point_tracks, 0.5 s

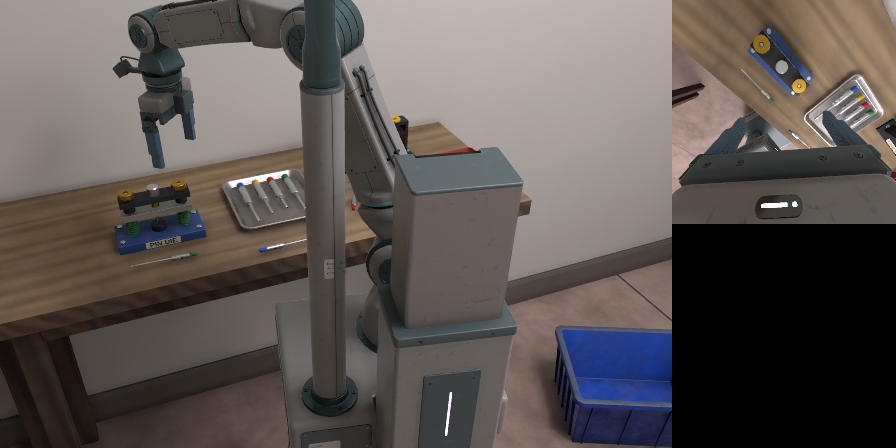R -305 -146 1285, 2 83 55, 31 -53 79, 110. Base. Camera 808, -1 -83 -56
0: (163.4, 86.0, 1.219)
1: (155.9, 161.9, 1.234)
2: (189.9, 131.3, 1.336)
base: (0.000, 0.000, 0.000)

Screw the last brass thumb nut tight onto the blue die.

done
